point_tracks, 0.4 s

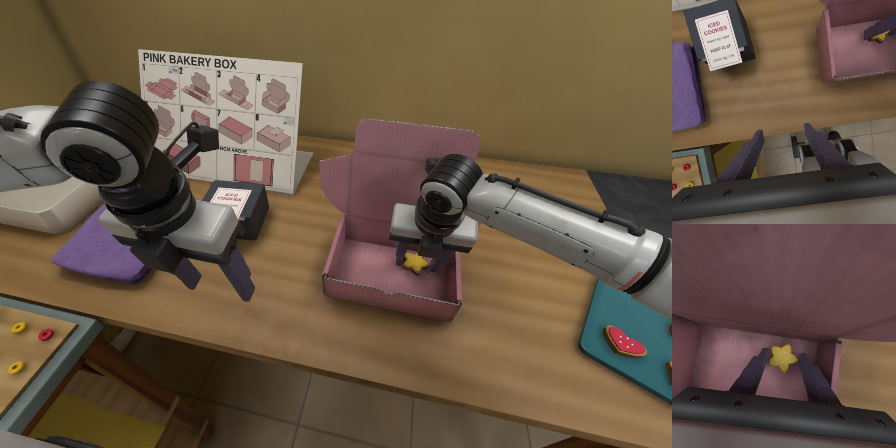R 163 75 628, 5 49 87, 97 16 -15, 57. L -167 86 446, 3 59 80, 97 17 -16, 75. Base. Head 13 46. Camera 1374, 0 -69 -72
0: (428.2, 233.0, 0.523)
1: (396.7, 257.0, 0.634)
2: (435.5, 263.9, 0.622)
10: (182.4, 236.3, 0.350)
11: (248.9, 290.0, 0.439)
12: (188.4, 277.0, 0.454)
base: (0.000, 0.000, 0.000)
head: (0.236, 0.808)

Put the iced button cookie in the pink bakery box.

0: (430.2, 227.4, 0.513)
1: (395.3, 252.2, 0.624)
2: (440.0, 260.2, 0.611)
10: (182.7, 236.2, 0.350)
11: (249.1, 289.9, 0.439)
12: (188.6, 276.9, 0.454)
head: (0.237, 0.808)
